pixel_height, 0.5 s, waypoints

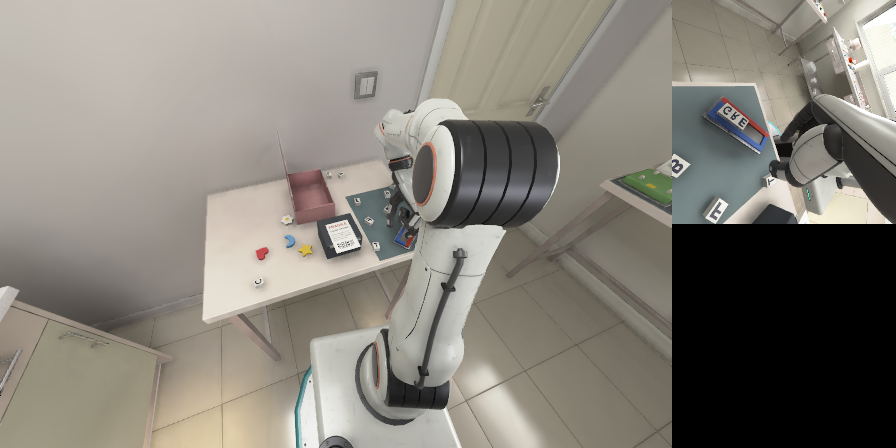R 205 550 453, -26 95 -19, 79 9 -61, 24, tips 22 35 177, 22 99 178, 9 62 106, -14 57 94, -30 56 85. Base. Camera 633, 0 76 65, 100 0 0

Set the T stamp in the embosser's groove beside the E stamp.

R385231084486563505501t500500500i500500500m500500500r500500500l499500499 B500500500
